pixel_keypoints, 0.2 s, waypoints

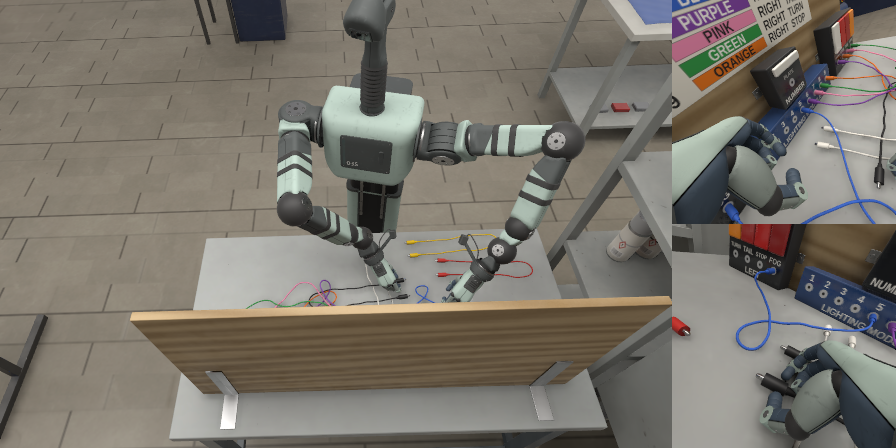R 200 188 1400, 53 42 73, 18 79 -58, 10, tips 15 23 90, 15 55 92, 5 36 62, -8 34 55. L 301 196 1203, -36 38 85, 47 -71 52, 10, tips 14 -23 91, 14 -56 92, 5 -36 63, -8 -34 56. Base. Camera 1247, -3 -59 -81

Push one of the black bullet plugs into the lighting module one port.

R544567500560582498562590502t500504500i500496500m500500500r500500500 L634587500610596502605613498t500501500i500500500m500500500r500500500 B500500500
